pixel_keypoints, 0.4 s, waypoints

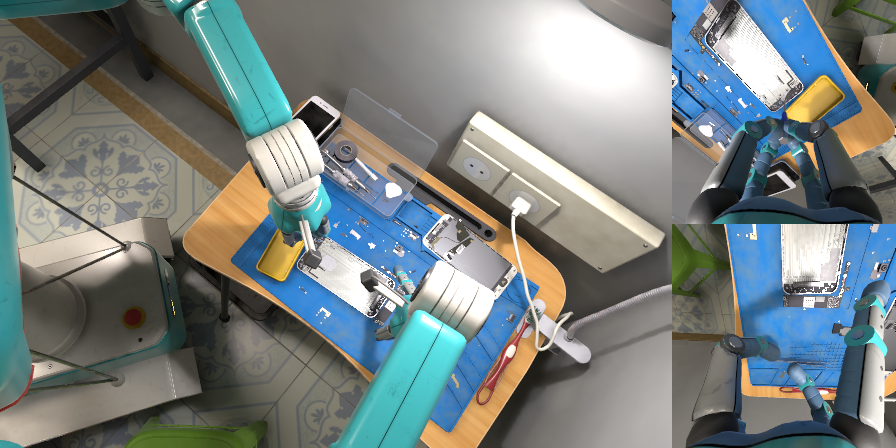R 109 159 700, -5 36 93, 99 -13 10, 16, tips 0 -15 111, 93 0 111, 0 14 111, -95 0 110. L -46 6 733, 5 38 92, -50 81 -30, 3, tips 0 8 123, 8 0 123, 0 -8 123, -9 0 123. Base. Camera 785, 5 -36 -93

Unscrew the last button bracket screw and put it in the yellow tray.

R592639500559663500585658500i503500496m500500500r499500499 L461454500465506505477504495t500489493i484503491m501517490r517503490 B500500500
